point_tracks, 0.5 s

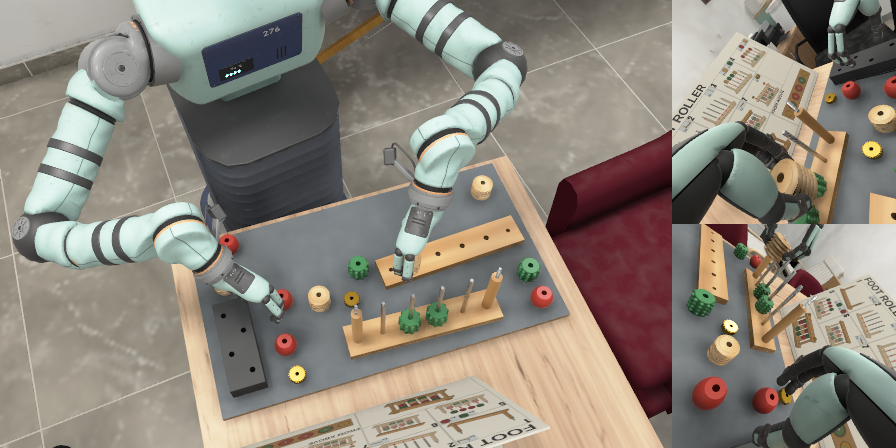R -124 132 1056, 7 52 85, 88 38 -30, 46, tips 12 10 105, 18 69 106, 3 69 106. L 113 56 1019, 5 51 86, 34 -82 46, 30, tips 13 -17 104, 18 -60 105, 3 -61 105. Camera 1077, -5 -50 -86
0: (246.1, 270.0, 0.954)
1: (242.7, 295.5, 1.066)
2: (276.6, 312.3, 1.046)
3: (0.012, 0.010, 0.105)
4: (0.018, 0.069, 0.106)
5: (0.003, 0.069, 0.106)
10: (410.7, 219.9, 0.915)
11: (411.3, 245.4, 1.030)
12: (402.1, 272.3, 1.007)
13: (0.013, -0.017, 0.104)
14: (0.018, -0.060, 0.105)
15: (0.003, -0.061, 0.105)

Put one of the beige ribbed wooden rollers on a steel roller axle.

0: (205.4, 240.2, 1.023)
1: (203.9, 268.5, 1.133)
2: (238.9, 277.5, 1.120)
4: (0.018, 0.068, 0.106)
10: (479.4, 220.4, 0.860)
11: (468.6, 251.3, 0.972)
12: (468.1, 272.3, 0.954)
13: (0.014, -0.030, 0.101)
14: (0.017, -0.051, 0.103)
15: (0.003, -0.056, 0.104)
